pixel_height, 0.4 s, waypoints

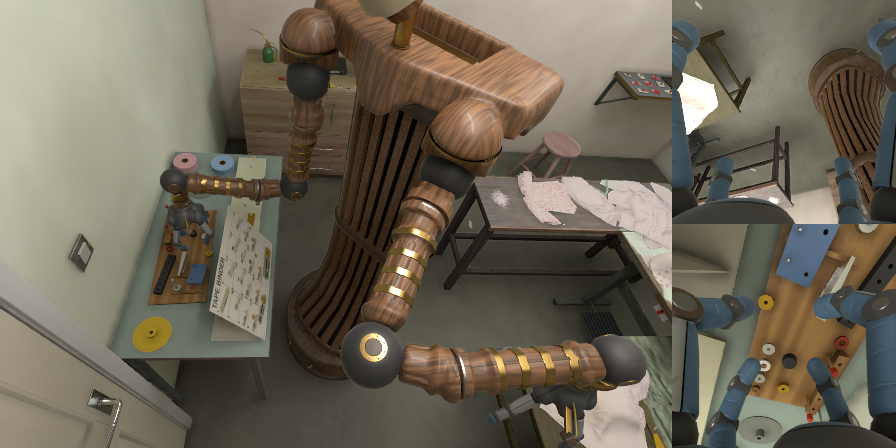R -431 1196 809, 5 99 -9, -93 8 37, 85, tips 0 -53 179, 53 0 179, 0 52 178, -53 0 179. L 536 868 191, 0 100 0, -91 0 -42, 195, tips 0 110 179, 110 0 179, 0 -110 179, -110 0 179. Base. Camera 1339, 8 79 60, 100 -10 0

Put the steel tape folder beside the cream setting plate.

R192255118496532499499t500500500i499500500m500500500r501500500 L529396471 B500500500
